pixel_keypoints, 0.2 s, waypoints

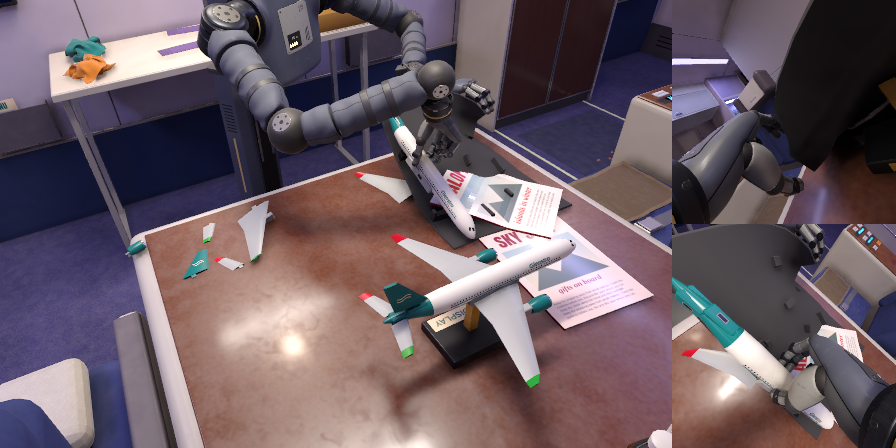R 200 -147 1130, -32 79 53, 74 -14 65, 32, tips 15 22 124, 23 70 126, 6 68 125, -10 40 62, -21 39 56. L 377 -290 1330, 58 82 5, -48 29 83, 74, tips 15 -2 124, 24 -91 126, 6 -91 125, -10 -40 66, -21 -39 59. Base. Camera 1444, -7 -78 -62

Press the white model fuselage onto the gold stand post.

R607330497580402501590401493t504537486i497477492m500483493r500500497l500500498 L613283500627349498650328502t500500500i501501499m500500500r500500500l500500500 B500500500
